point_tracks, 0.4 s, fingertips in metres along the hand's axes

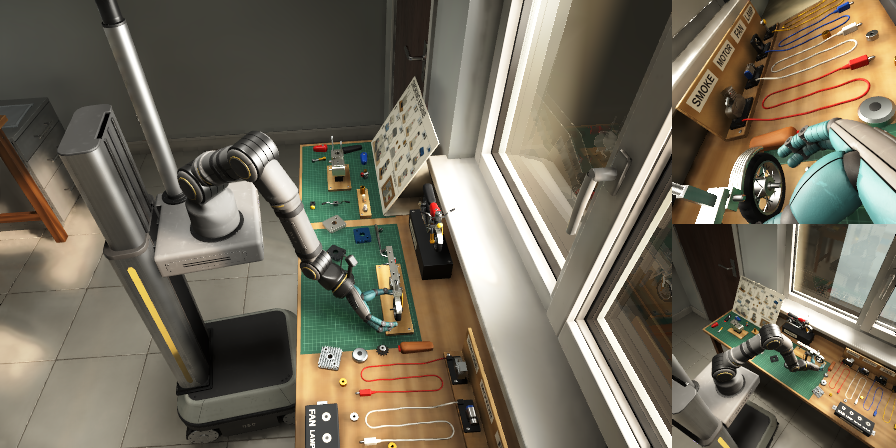R 136 210 1146, 95 9 31, 3 93 -37, 67, tips 13 -1 104, 20 78 105, 5 78 105. Base. Camera 998, -5 -73 -68
0: (344.2, 305.9, 1.109)
1: (388.6, 290.6, 1.162)
2: (391.2, 325.5, 1.130)
3 thumb: (0.013, -0.001, 0.104)
4 index: (0.020, 0.078, 0.105)
5 middle: (0.005, 0.078, 0.105)
base: (0.000, 0.000, 0.000)

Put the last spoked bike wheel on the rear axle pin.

0: (340.1, 306.1, 1.107)
1: (384.8, 291.2, 1.159)
2: (387.1, 325.2, 1.128)
3 thumb: (0.013, 0.001, 0.104)
